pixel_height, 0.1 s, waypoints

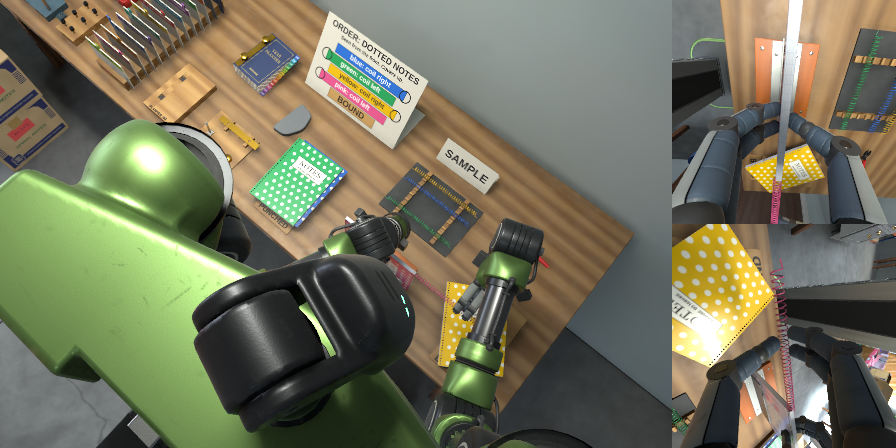R 262 1164 238, -41 76 -51, -52 -65 -55, 8, tips 0 -13 145, 12 12 146, -12 12 146. L 100 1185 372, 0 100 0, 67 0 74, 4, tips 0 10 144, 12 -11 146, -12 -10 146. Base. Camera 1336, -1 94 35, 100 1 0

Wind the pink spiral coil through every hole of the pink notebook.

R465307170475501522492t500505498i500496498m500494498 L385251151500499499496t500493497i500505498m500508497 B500500500
